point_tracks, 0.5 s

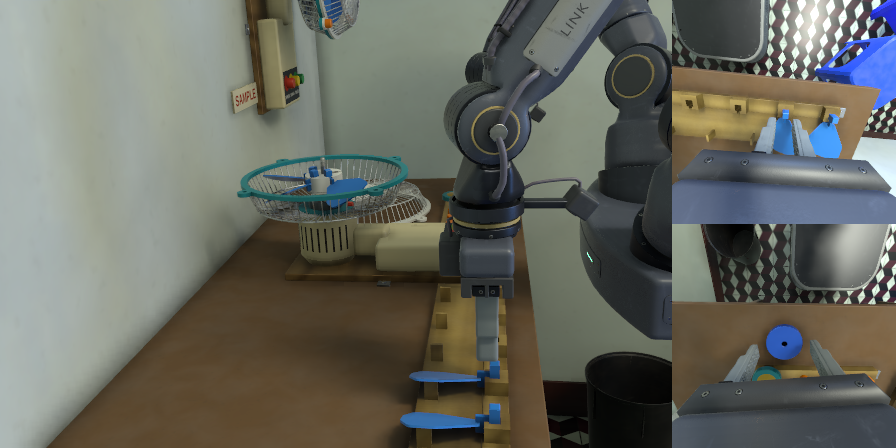R 294 -65 1301, 7 95 32, -11 32 -94, 73. L 154 119 689, 8 94 32, -20 33 -92, 23. Base. Camera 407, -8 -95 -31
0: (488.4, 127.4, 1.263)
1: (486.0, 182.9, 1.345)
2: (490.9, 196.2, 1.257)
10: (485.4, 228.4, 0.651)
11: (486.2, 350.2, 0.670)
12: (486.0, 329.7, 0.709)
base: (0.000, 0.000, 0.000)

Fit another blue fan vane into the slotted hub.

0: (488.4, 127.3, 1.263)
1: (486.0, 182.9, 1.345)
2: (490.9, 196.2, 1.257)
10: (486.0, 229.0, 0.651)
11: (486.8, 350.9, 0.669)
12: (486.9, 330.5, 0.709)
